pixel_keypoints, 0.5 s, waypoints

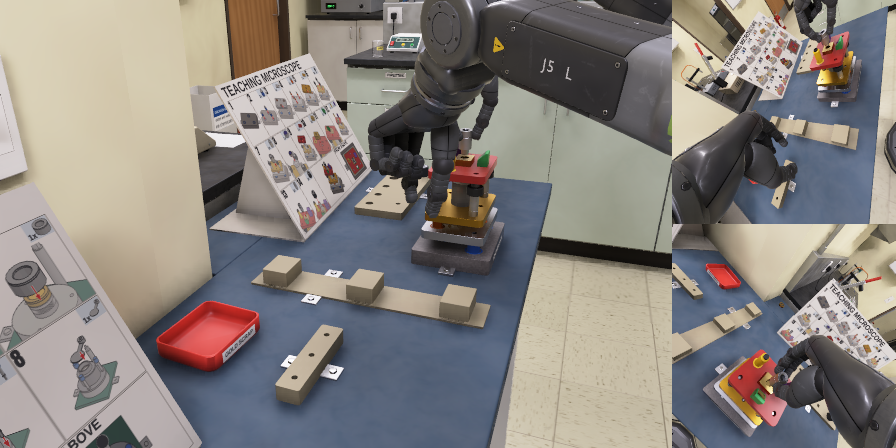R 202 -144 920, 3 92 40, -99 -3 13, 12, tips 15 32 124, 24 58 126, 6 59 125, -10 42 58, -22 41 53. L 96 -29 661, 3 92 40, 38 36 -85, 17, tips 15 -24 124, 15 -69 126, 6 -43 74, -10 -40 66, -21 -39 60. Base. Camera 439, -2 -92 -40

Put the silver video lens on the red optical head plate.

R632246510634365504621365502t501508497i499495498m500496498r500499501l500500500 L587298500592467500576452500t500500500i500500500m500500499r500500500l500500499 B500500500
